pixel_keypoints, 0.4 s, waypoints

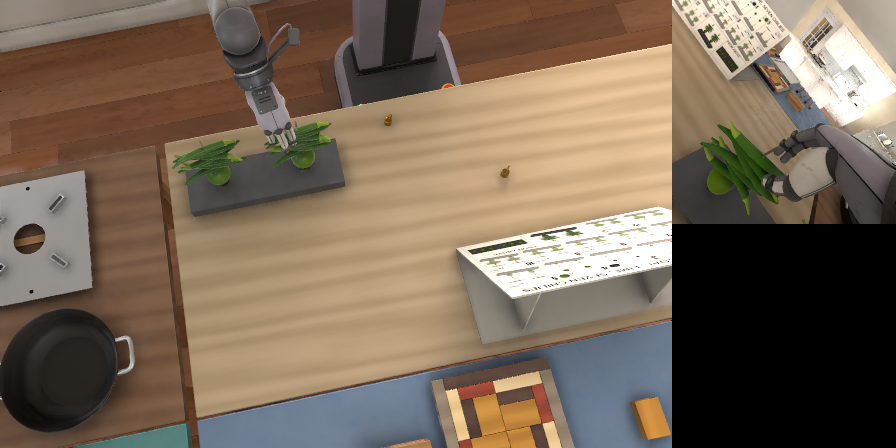R -90 -160 1012, 10 34 93, 34 87 -36, 26, tips 13 20 105, 20 59 105, 5 59 105, -9 34 54. Base. Camera 1109, -3 -31 -95

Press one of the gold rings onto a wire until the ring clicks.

R455275465463318471473355468t500496500i500504500m500504500r500500500
